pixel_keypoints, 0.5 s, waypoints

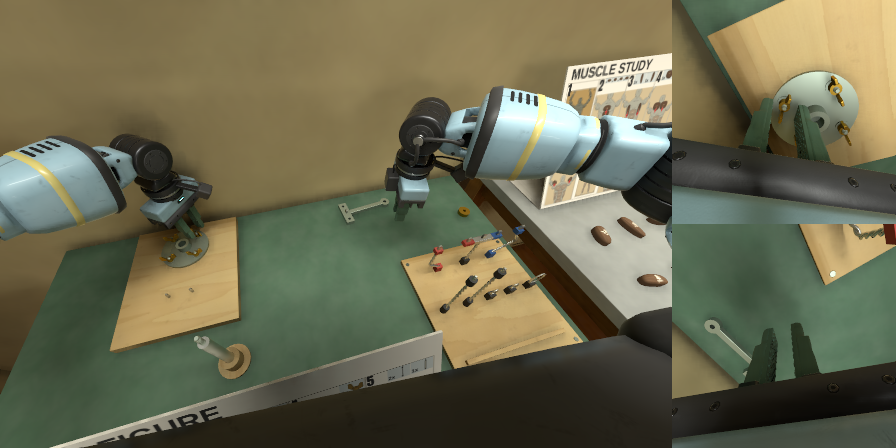R 143 -28 567, 0 62 78, -4 78 -62, 17. L -347 10 610, 0 63 78, -32 74 -59, 25. Base. Head -10 52. Camera 530, 0 -62 -79

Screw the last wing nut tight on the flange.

R574418500 L330449489360510496353494488
